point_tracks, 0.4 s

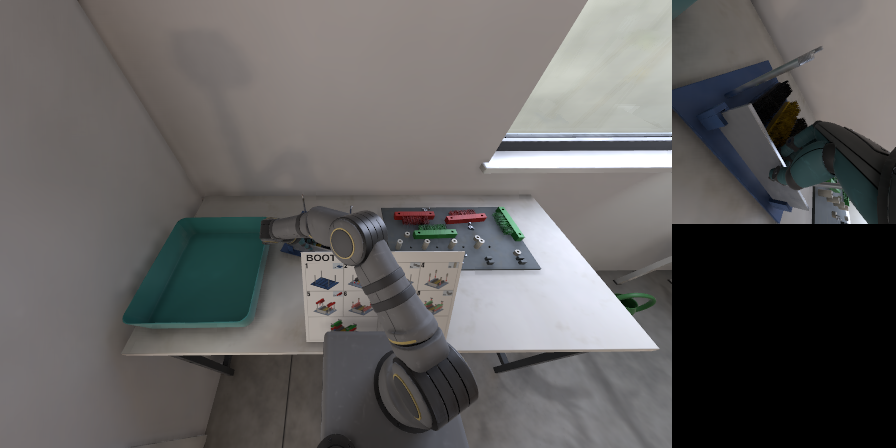R -91 81 821, 33 72 61, 38 -69 62, 1, tips 12 31 105, 21 43 106, 5 45 105. Base. Head 0 50. Camera 749, 0 -64 -77
0: (296.1, 221.4, 0.748)
1: (309.0, 247.3, 0.815)
2: (311.5, 243.1, 0.827)
3: (0.012, 0.031, 0.105)
4: (0.021, 0.043, 0.106)
5: (0.005, 0.045, 0.105)
base: (0.000, 0.000, 0.000)
head: (0.000, 0.871)

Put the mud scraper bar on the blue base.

0: (296.1, 223.7, 0.756)
1: (308.9, 249.2, 0.823)
2: (311.3, 245.1, 0.836)
3: (0.012, 0.030, 0.105)
4: (0.021, 0.042, 0.106)
5: (0.005, 0.044, 0.105)
